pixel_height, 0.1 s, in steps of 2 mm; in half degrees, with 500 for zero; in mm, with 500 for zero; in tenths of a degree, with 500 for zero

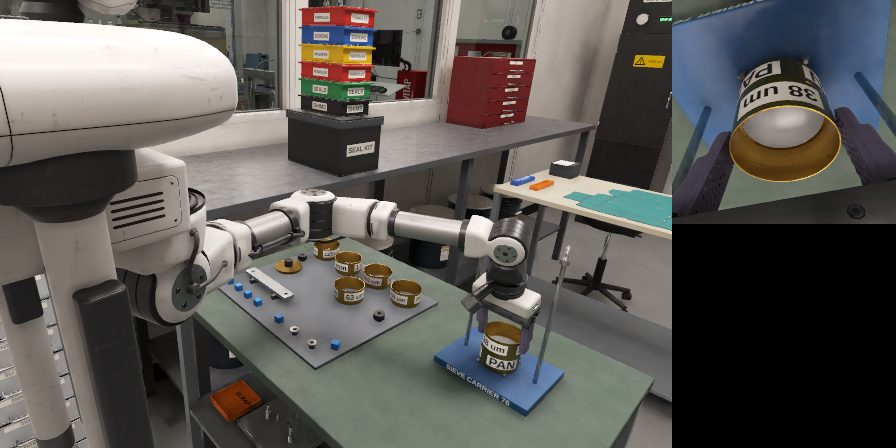R 346 514 737, 19 97 18, -67 0 74, 76. Base. Camera 1440, 1 37 93, 100 -4 0

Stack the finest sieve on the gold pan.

R502335463500500500515
